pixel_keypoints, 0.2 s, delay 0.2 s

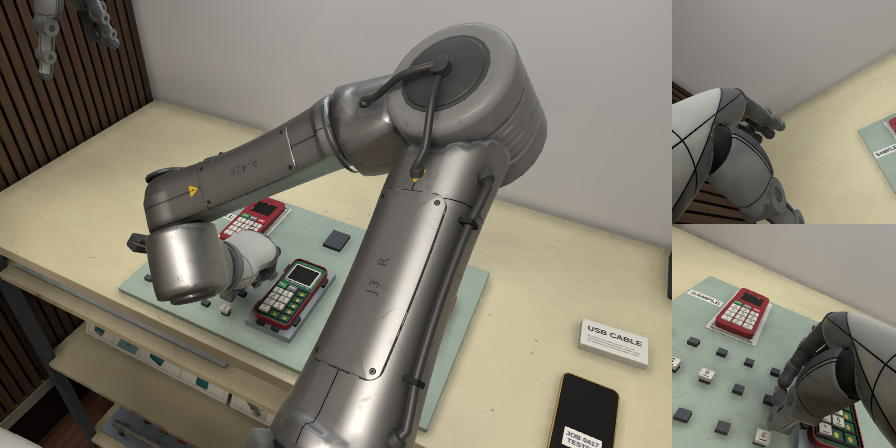R -140 90 797, -14 59 79, 56 -62 56, 0, tips 18 40 123, 19 60 124, 7 47 75, -10 45 66. L -357 -238 741, -2 76 64, -32 61 -73, 104, tips 9 10 133, 25 -112 135, 7 -113 135, -11 -113 131. Camera 628, 2 -76 -65

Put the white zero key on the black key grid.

R424531469416607470425594471t500504499i500496499m500500500r500500500 L218122500214271500273222500
